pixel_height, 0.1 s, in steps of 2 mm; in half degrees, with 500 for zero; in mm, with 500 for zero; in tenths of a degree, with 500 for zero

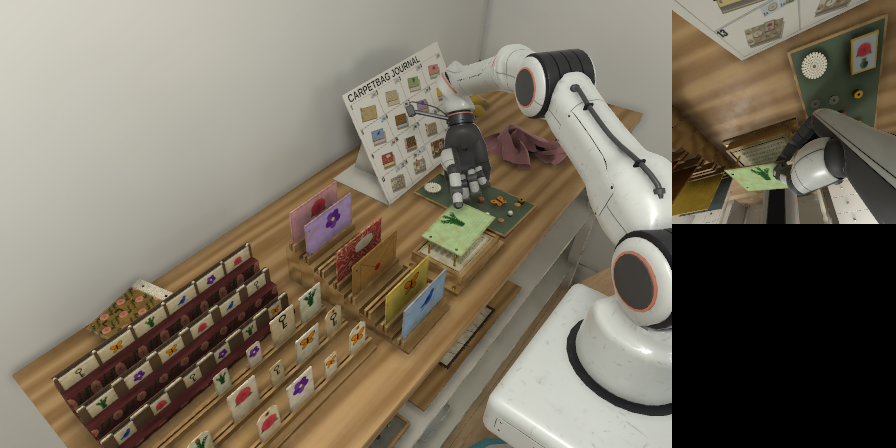R 255 738 929, -9 22 -97, 23 95 20, 0, tips 22 58 176, 24 75 178, 9 64 89, -15 61 79, -31 60 72. Base. Camera 1634, -2 65 76, 100 3 0

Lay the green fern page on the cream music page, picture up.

R457206445500500500500t506532486i505468484m500500500r500501500l501500500 B500500500
